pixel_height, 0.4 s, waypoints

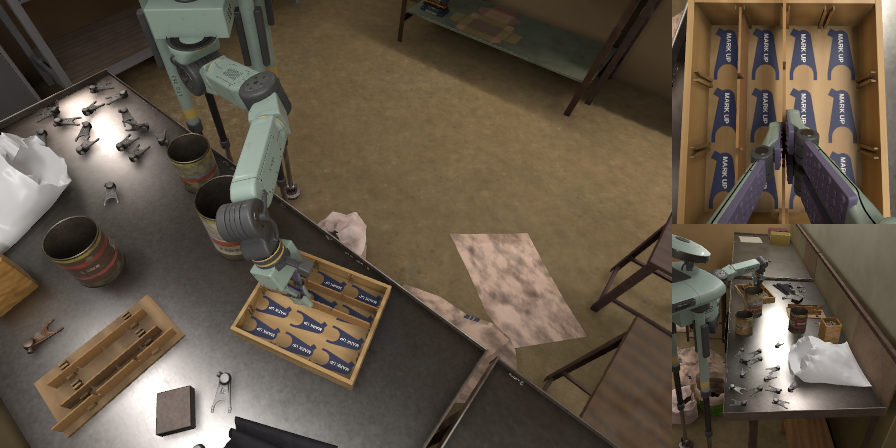R -75 766 342, 34 93 -15, -41 0 -91, 2. Base. Camera 840, -1 82 57, 100 1 0

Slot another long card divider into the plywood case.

R302300054500500500498 B500500500
